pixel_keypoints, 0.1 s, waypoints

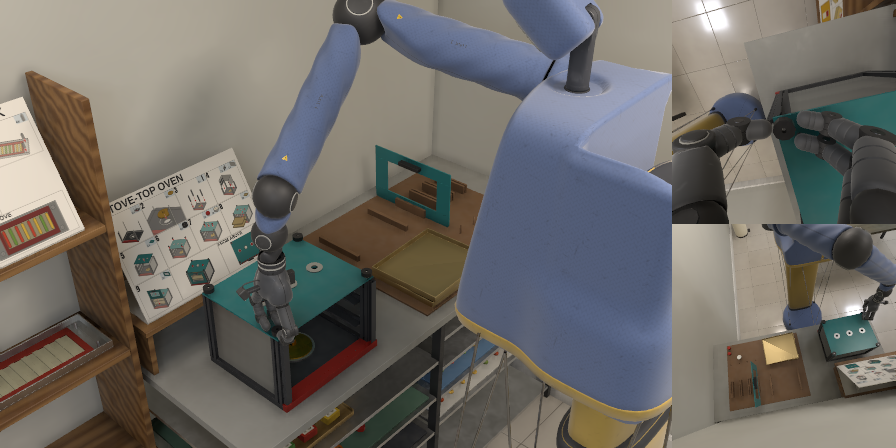R -130 243 1889, 2 85 53, -50 -45 74, 27, tips 0 -26 159, 15 24 160, -15 24 160. Base. Camera 1440, -2 -84 -54

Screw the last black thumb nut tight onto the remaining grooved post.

R438596499445668501437654498t500505500i500495500m500495500 B500500500
